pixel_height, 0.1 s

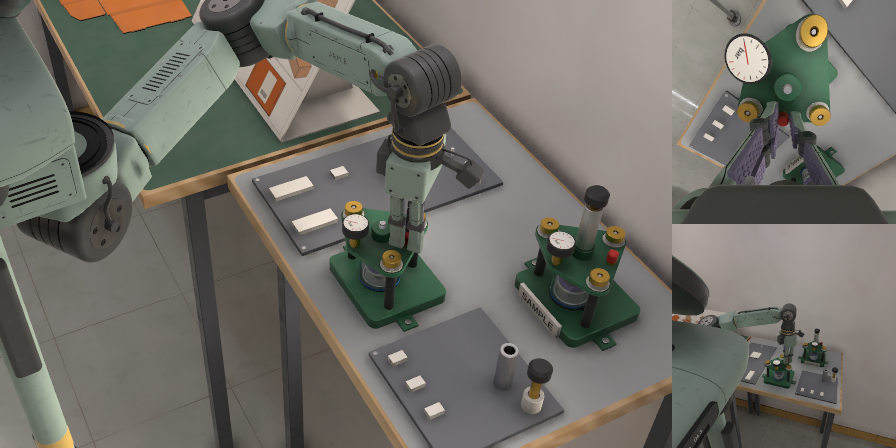R 107 886 908, 0 100 0, 38 0 93, 14. Base. Camera 1005, 1 69 72, 100 -1 0

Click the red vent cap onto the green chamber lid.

R409231118500500500508 B500500500
